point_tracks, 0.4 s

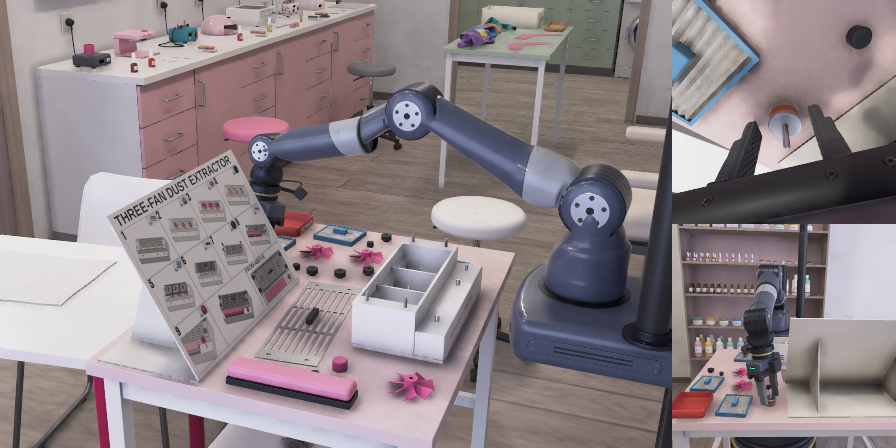R -174 60 1784, -16 96 24, 63 28 -72, 50. Base. Camera 718, 2 -94 -35
0: (261.7, 197.1, 1.755)
1: (244.8, 246.2, 1.809)
2: (263.3, 256.3, 1.758)
base: (0.000, 0.000, 0.000)

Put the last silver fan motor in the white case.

0: (261.9, 198.3, 1.756)
1: (245.0, 247.3, 1.810)
2: (263.5, 257.5, 1.759)
